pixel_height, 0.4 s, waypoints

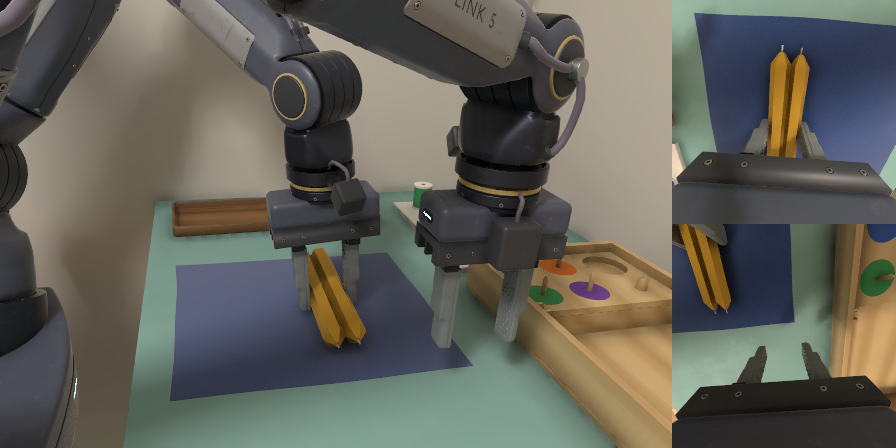R 132 261 419, -1 100 0, 97 1 23, 50. L 4 305 548, 9 100 2, -97 9 -23, 41. Base. Camera 323, 2 37 93, 100 -4 0

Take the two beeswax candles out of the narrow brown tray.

R474326063500501500492 L326292018500500500497 B500500500
